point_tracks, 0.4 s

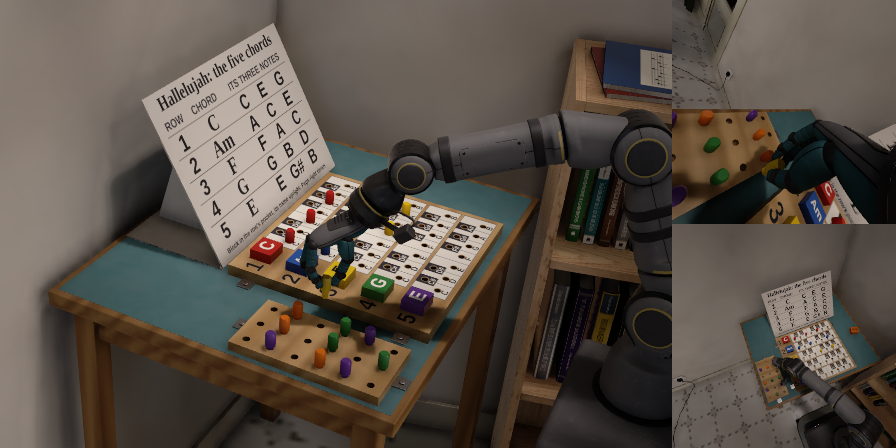R -15 82 1454, -8 85 52, -100 -4 -8, 10, tips 13 27 104, 20 49 105, 6 49 105. Base. Camera 918, 7 -85 -52
0: (331.2, 208.9, 1.391)
1: (335.1, 278.7, 1.455)
2: (315.0, 277.9, 1.452)
3: (0.013, 0.027, 0.104)
4: (0.020, 0.049, 0.105)
5: (0.006, 0.049, 0.105)
base: (0.000, 0.000, 0.000)

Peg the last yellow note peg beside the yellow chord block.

0: (361.5, 175.7, 1.483)
1: (361.0, 243.4, 1.545)
2: (348.4, 241.6, 1.546)
3: (0.013, 0.034, 0.102)
4: (0.020, 0.046, 0.104)
5: (0.006, 0.044, 0.103)
